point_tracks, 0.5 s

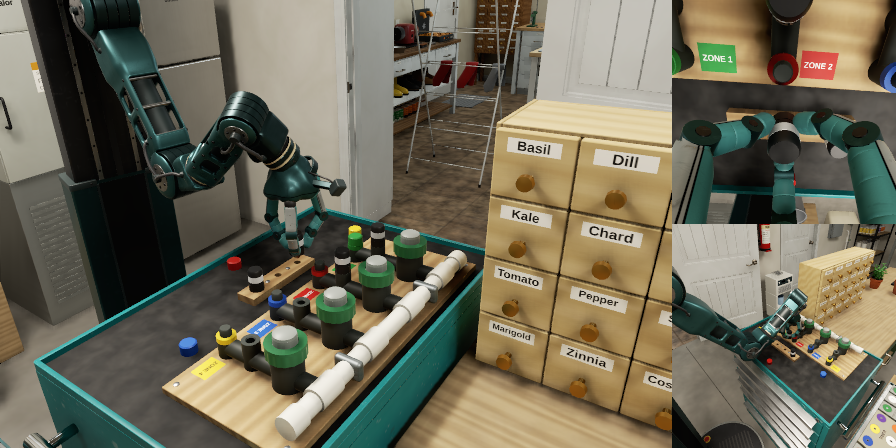R -70 34 949, 4 91 42, -88 23 -42, 19, tips 0 -17 151, 15 9 152, -16 9 151. Base. Camera 504, -4 -90 -42
0: (290.4, 177.7, 0.899)
1: (305.4, 239.4, 0.957)
2: (285.2, 244.9, 0.941)
3: (0.000, -0.017, 0.151)
4: (0.015, 0.009, 0.152)
5: (-0.016, 0.009, 0.151)
base: (0.000, 0.000, 0.000)

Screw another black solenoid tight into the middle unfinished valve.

0: (292.2, 192.0, 0.781)
1: (303.4, 261.7, 0.839)
2: (291.5, 267.4, 0.824)
3: (0.000, 0.007, 0.137)
4: (-0.018, -0.010, 0.125)
5: (0.015, -0.009, 0.127)
